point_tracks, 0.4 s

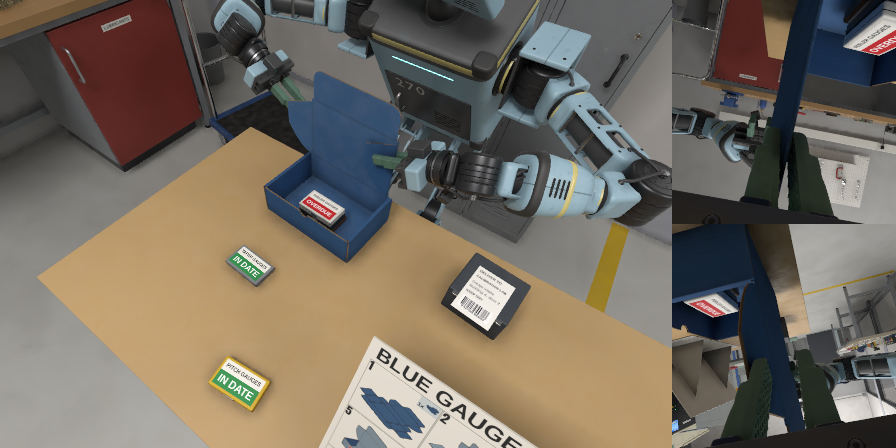R -93 -285 894, 66 75 7, 63 -61 49, 21. L 94 -139 791, -75 -25 61, -61 60 -51, 8. Base. Camera 712, 3 -62 -79
0: (261.4, 63.4, 0.885)
1: (289.6, 106.7, 0.884)
2: (301.5, 98.9, 0.904)
10: (431.9, 165.8, 0.718)
11: (376.1, 160.2, 0.783)
12: (383.5, 153.4, 0.798)
base: (0.000, 0.000, 0.000)

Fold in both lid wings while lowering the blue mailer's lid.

0: (254.5, 78.4, 0.855)
1: (283.8, 123.3, 0.855)
2: (296.3, 114.7, 0.875)
10: (430.6, 167.3, 0.715)
11: (376.2, 160.3, 0.784)
12: (381.7, 155.1, 0.794)
